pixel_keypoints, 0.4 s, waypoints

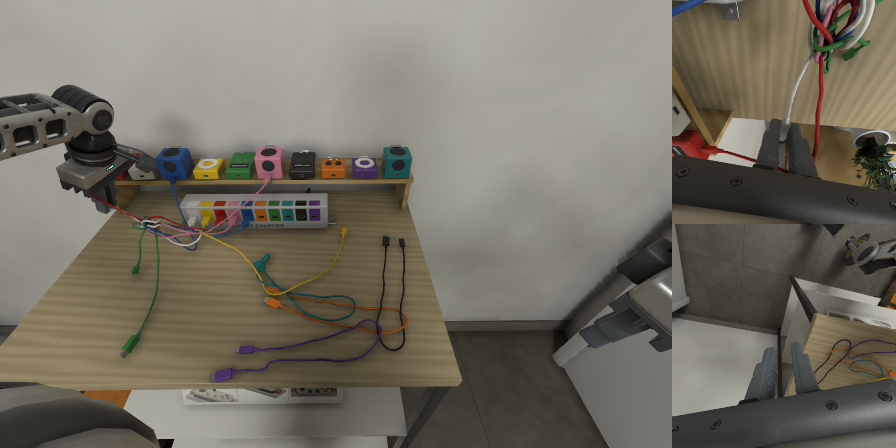R 300 119 330, -8 62 78, -90 30 -33, 19. L -471 -41 605, -35 66 67, -16 66 -74, 11. Base. Head 25 42. Camera 503, 0 -74 -67

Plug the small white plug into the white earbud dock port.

R871581498775646499755669499 L260397499268472509276463495 B500500500
